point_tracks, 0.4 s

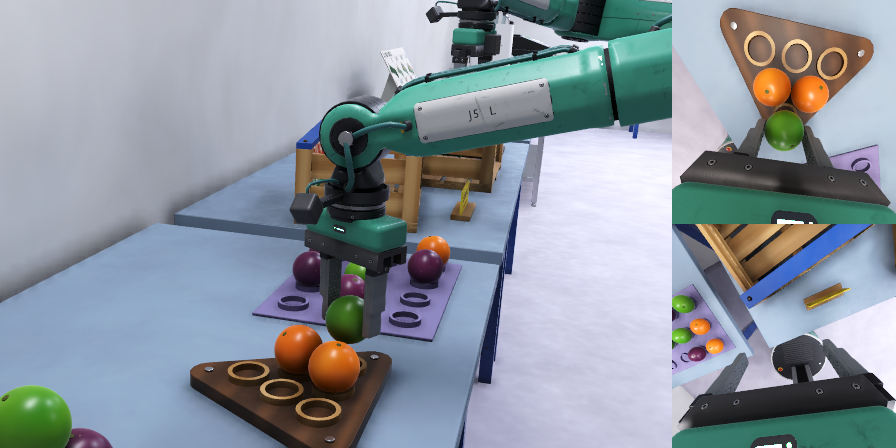R 250 -240 1475, -4 96 27, 49 -21 84, 110. L 17 104 883, -4 96 27, -70 -22 67, 53. Camera 415, 4 -96 -27
0: (474.7, 28.2, 1.443)
1: (456.5, 97.0, 1.420)
2: (480.7, 91.8, 1.530)
10: (354.9, 212.4, 0.851)
11: (327.1, 306.5, 0.908)
12: (373.8, 326.0, 0.859)

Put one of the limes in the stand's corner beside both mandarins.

0: (475.0, 28.1, 1.443)
1: (456.7, 96.9, 1.420)
2: (480.9, 91.7, 1.530)
10: (355.3, 214.3, 0.851)
11: (328.1, 308.7, 0.907)
12: (373.1, 327.6, 0.860)
